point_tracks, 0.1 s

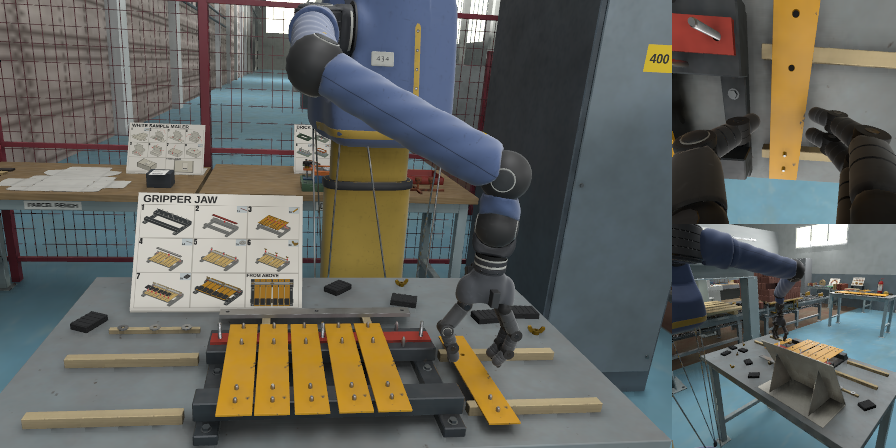R 275 254 1028, -7 95 30, 99 3 12, 62, tips 0 -43 176, 15 42 178, -15 41 178. Base. Camera 607, 5 -95 -30
0: (483.3, 296.5, 0.991)
1: (453.9, 351.4, 1.023)
2: (493.8, 351.5, 1.033)
3: (0.000, -0.043, 0.176)
4: (0.015, 0.042, 0.178)
5: (-0.015, 0.041, 0.178)
base: (0.000, 0.000, 0.000)

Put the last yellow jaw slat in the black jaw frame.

0: (484.2, 302.7, 0.997)
1: (455.9, 357.8, 1.028)
2: (496.0, 357.1, 1.037)
base: (0.000, 0.000, 0.001)
